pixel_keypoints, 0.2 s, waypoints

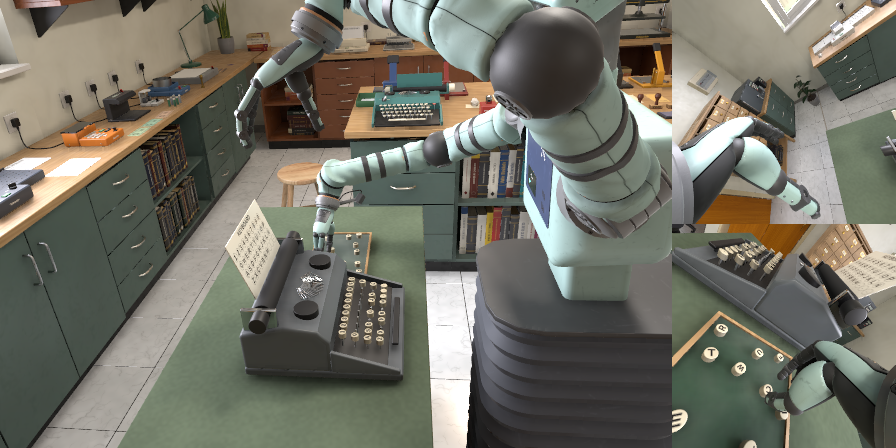R -27 75 1395, 7 89 46, -45 44 -78, 11, tips 13 22 105, 13 56 105, 5 36 63. L -69 -121 685, 7 89 46, 92 -24 32, 81, tips 13 10 103, 18 -89 104, 3 -90 105. Base. Camera 746, -7 -89 -46

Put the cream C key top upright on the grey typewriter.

R485485503t500500500i500500500m500500500 L435215500 B500500500
